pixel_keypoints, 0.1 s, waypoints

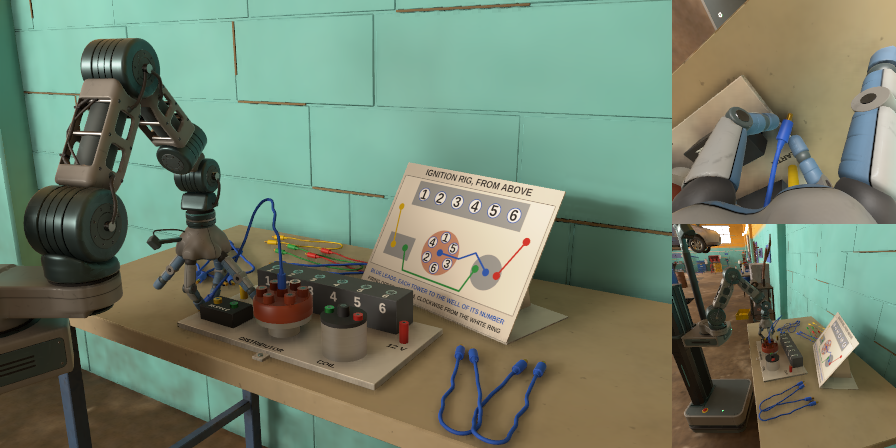R -269 155 1366, 3 97 26, 40 -25 88, 25, tips 0 -22 158, 124 0 138, 0 22 158, -124 0 138. Base. Camera 529, -2 -96 -27

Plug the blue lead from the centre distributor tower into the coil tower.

R370528501367615498381603503t500499500i500500500m500501500r500500500
